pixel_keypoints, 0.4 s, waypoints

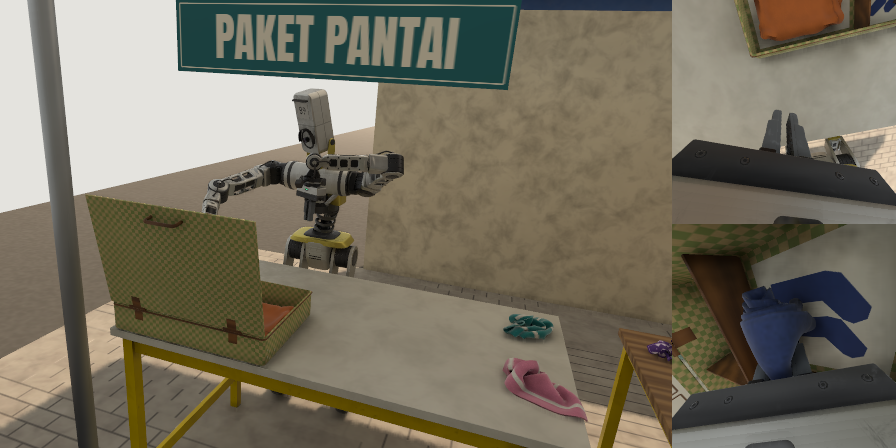R -535 259 1717, -22 95 -21, 25 27 93, 17. L -103 -24 1753, -12 97 22, -72 -23 66, 9. Base. Camera 808, 6 -96 -28

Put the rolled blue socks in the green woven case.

R364555503349599493360604513 L475441500468486502475490498 B499500500
